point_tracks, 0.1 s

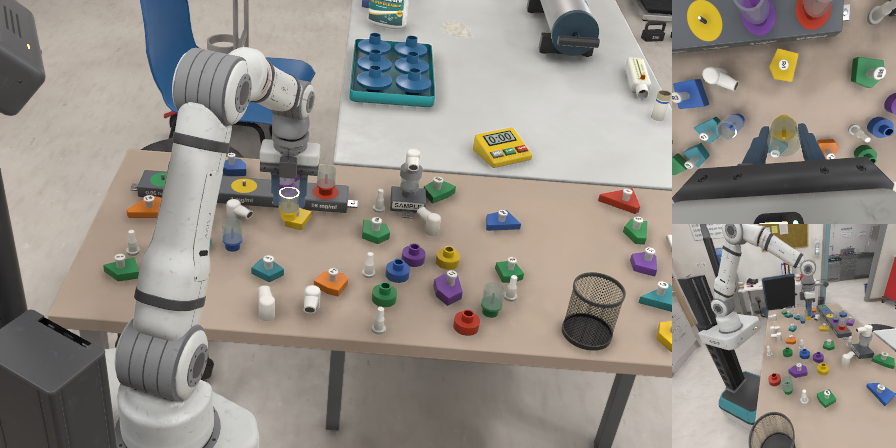R -92 -49 1768, -5 81 58, 100 8 -3, 40. Base. Camera 1109, 5 -81 -58
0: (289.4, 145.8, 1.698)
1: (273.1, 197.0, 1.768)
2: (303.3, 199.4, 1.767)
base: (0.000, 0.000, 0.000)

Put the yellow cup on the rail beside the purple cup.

0: (275.2, 130.3, 1.734)
1: (263.5, 181.3, 1.805)
2: (285.7, 183.0, 1.804)
